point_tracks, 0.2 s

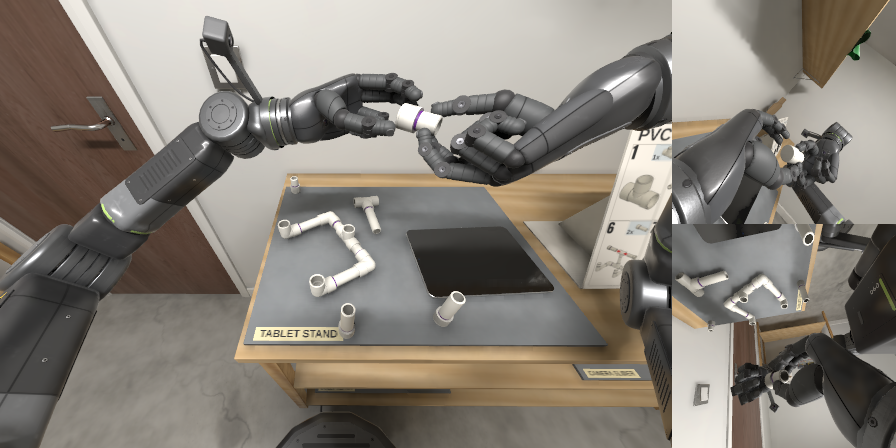R 111 -108 248, -80 -44 41, -35 89 29, 13, tips 14 32 124, 23 59 125, 6 61 125, -10 43 55, -22 42 50. L 73 -131 265, 79 45 -42, -60 70 -39, 44, tips 15 -18 124, 23 -77 125, 6 -76 126, -10 -40 66, -21 -39 60. Base. Head 0 35. Camera 409, 0 -71 -71
0: (568.1, 160.4, 0.199)
1: (442.4, 109.9, 0.243)
2: (428.4, 140.0, 0.253)
3: (0.014, 0.032, 0.124)
4: (0.023, 0.059, 0.125)
5: (0.006, 0.061, 0.125)
6: (-0.010, 0.043, 0.055)
7: (-0.022, 0.042, 0.050)
10: (319.4, 92.1, 0.316)
11: (382.3, 126.9, 0.253)
12: (409.2, 99.4, 0.277)
13: (0.015, -0.018, 0.124)
14: (0.023, -0.077, 0.125)
15: (0.006, -0.076, 0.126)
16: (-0.010, -0.040, 0.066)
17: (-0.021, -0.039, 0.060)
base: (0.000, 0.000, 0.000)
head: (0.000, 0.610)

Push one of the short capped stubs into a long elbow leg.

0: (568.2, 160.5, 0.198)
1: (439.5, 115.8, 0.245)
2: (431.0, 134.3, 0.251)
3: (0.015, 0.047, 0.119)
4: (0.022, 0.053, 0.123)
5: (0.005, 0.051, 0.121)
6: (-0.010, 0.044, 0.055)
10: (323.7, 93.8, 0.313)
11: (388.4, 129.6, 0.250)
12: (415.2, 101.4, 0.274)
13: (0.015, -0.017, 0.124)
15: (0.006, -0.077, 0.126)
16: (-0.010, -0.040, 0.067)
17: (-0.020, -0.039, 0.060)
head: (-0.002, 0.611)
